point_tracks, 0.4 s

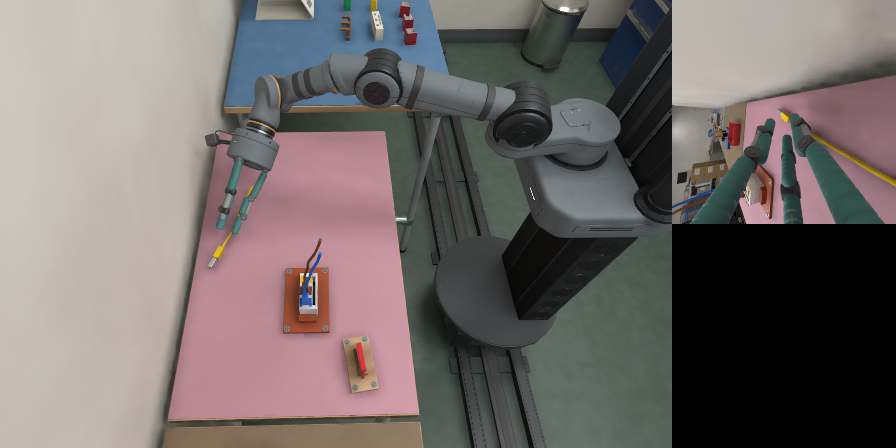R -234 0 923, -34 94 -3, -70 -23 68, 28. Base. Camera 811, 0 -56 -83
0: (244.6, 170.3, 0.926)
1: (231.4, 225.6, 0.906)
2: (219.5, 220.5, 0.939)
base: (0.000, 0.000, 0.000)

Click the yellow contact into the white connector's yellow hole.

0: (241.8, 179.7, 0.923)
1: (228.0, 235.4, 0.903)
2: (216.3, 229.8, 0.936)
base: (0.000, 0.000, 0.001)
